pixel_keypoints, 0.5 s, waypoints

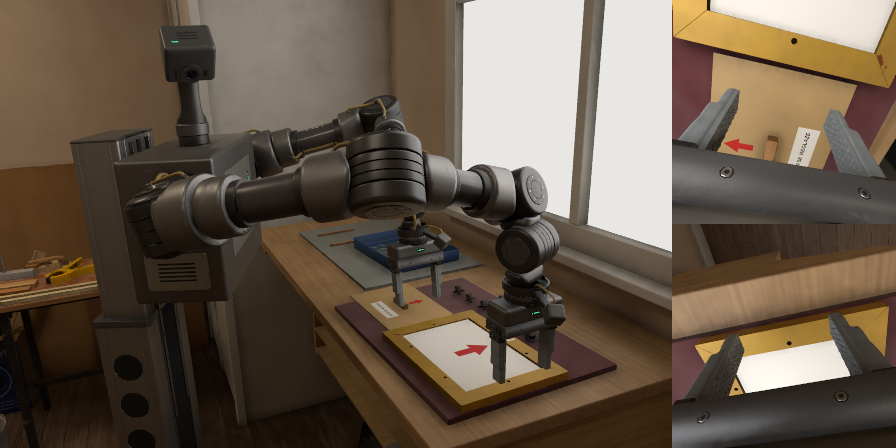R 301 232 875, 6 96 28, -92 16 -35, 80. L 178 155 1167, 10 98 18, -92 16 -35, 80. Base. Camera 556, -5 -96 -28

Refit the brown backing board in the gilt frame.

R682605511704695510654717510 L550512595543593560581580559 B500500500
